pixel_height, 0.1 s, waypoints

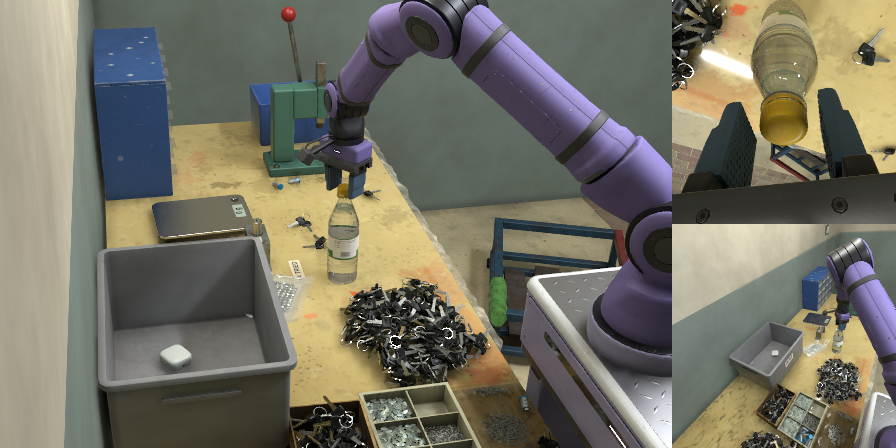R 44 843 1652, 1 100 0, -76 1 65, 46. Camera 1060, 2 49 87, 100 -3 0

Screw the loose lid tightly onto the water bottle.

R344181226500500500500
